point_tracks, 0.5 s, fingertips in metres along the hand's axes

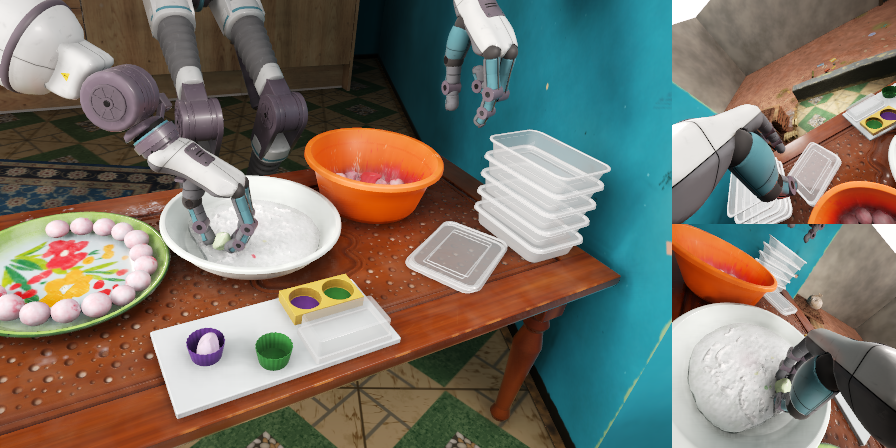R -183 19 828, -2 85 52, 98 13 -17, 21, tips 21 38 153, 34 79 154, 9 79 155. L 204 -182 806, -10 84 54, -49 -51 71, 28, tips 21 -25 153, 22 -91 155, 9 -54 93. Camera 504, 9 -84 -53
0: (212.7, 166.6, 0.766)
1: (208.2, 233.4, 0.831)
2: (232.0, 236.9, 0.824)
3 thumb: (0.021, 0.038, 0.153)
4 index: (0.034, 0.079, 0.154)
5 middle: (0.009, 0.079, 0.155)
10: (486.0, 25.2, 0.741)
11: (456.2, 100.4, 0.823)
12: (476.7, 111.3, 0.789)
13 thumb: (0.021, -0.025, 0.153)
14 index: (0.022, -0.091, 0.155)
15 middle: (0.009, -0.054, 0.093)

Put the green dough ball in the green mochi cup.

0: (213.0, 144.1, 0.739)
1: (208.5, 214.5, 0.805)
2: (231.8, 218.4, 0.797)
3 thumb: (0.022, 0.039, 0.153)
10: (486.0, 25.1, 0.741)
11: (456.2, 100.3, 0.823)
12: (476.7, 111.2, 0.789)
13 thumb: (0.021, -0.024, 0.153)
